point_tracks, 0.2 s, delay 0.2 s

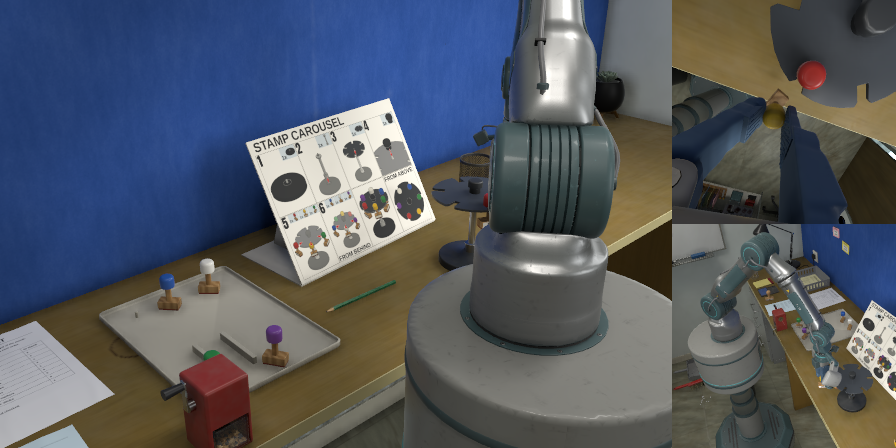R 330 -27 1414, 1 91 42, 71 -30 64, 24. Base. Camera 755, -1 -90 -43
0: (517.4, 147.8, 1.364)
1: (504.7, 212.1, 1.400)
2: (517.8, 205.3, 1.428)
base: (0.000, 0.000, 0.000)

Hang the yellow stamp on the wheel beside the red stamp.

0: (548.5, 130.5, 1.411)
1: (537.3, 190.5, 1.460)
2: (546.8, 189.3, 1.464)
